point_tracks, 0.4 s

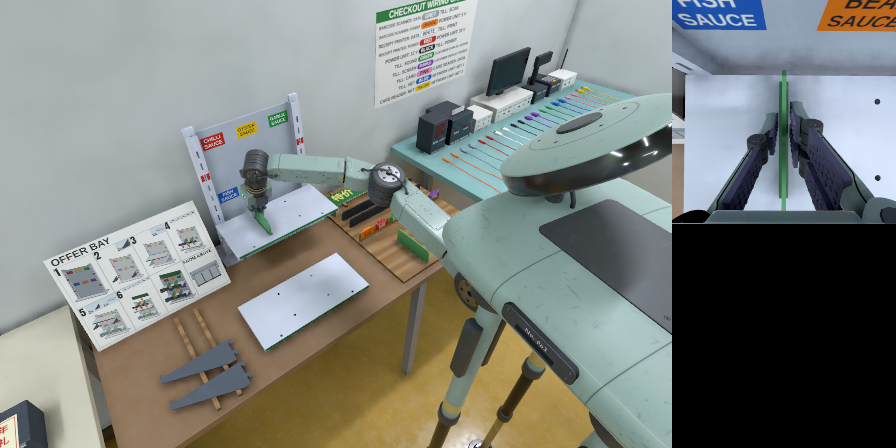R -266 -43 1256, -18 48 86, 81 -43 41, 13. Base. Camera 983, -5 -75 -66
0: (255.1, 190.0, 1.153)
1: (250.6, 212.0, 1.249)
2: (259.3, 207.9, 1.263)
base: (0.000, 0.000, 0.000)

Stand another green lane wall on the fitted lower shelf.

0: (257.3, 179.3, 1.127)
1: (250.7, 203.4, 1.220)
2: (262.8, 198.0, 1.238)
